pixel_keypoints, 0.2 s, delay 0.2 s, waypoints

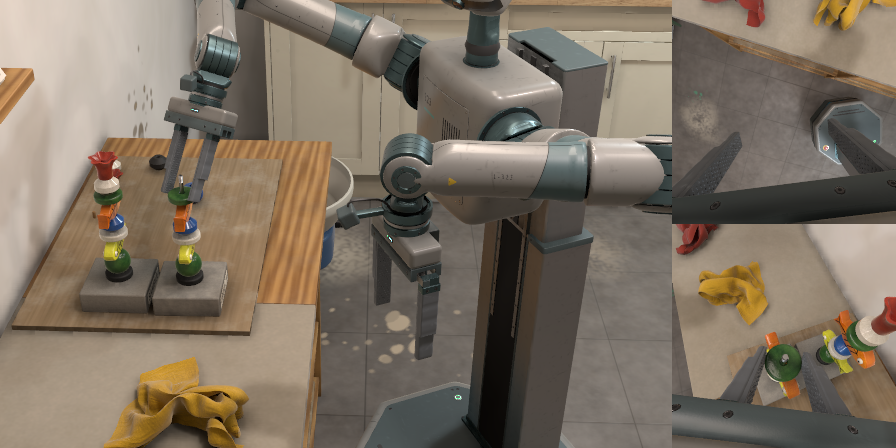R -289 -61 1817, -27 96 6, -86 -27 44, 52. L 97 143 1426, 0 85 53, -38 -49 79, 128. Base. Camera 2018, 0 -85 -52

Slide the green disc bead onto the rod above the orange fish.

R363361502359460503333447500 L567542500544602500587688500 B500500500
